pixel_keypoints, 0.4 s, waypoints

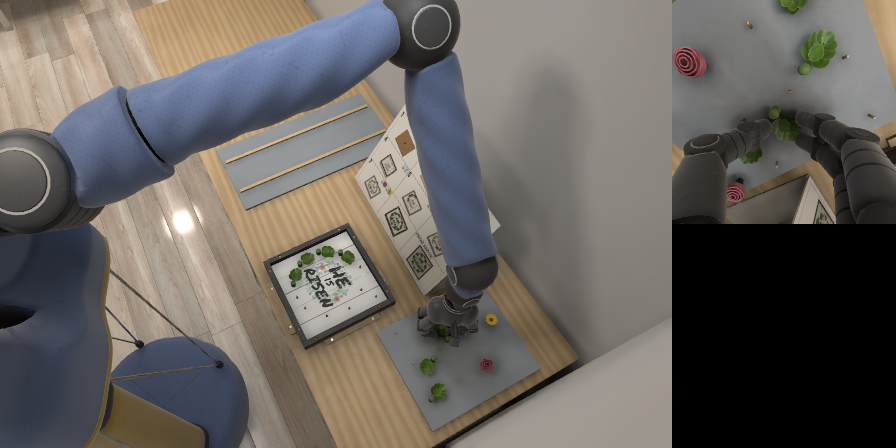R 264 258 1174, 4 50 86, -99 -11 11, 28, tips 0 -27 177, 15 23 178, -15 25 178. Base. Camera 1187, -2 -50 -87

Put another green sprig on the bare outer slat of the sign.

R605620476603649478591643479t500506498i500496499m500495499 B500500500
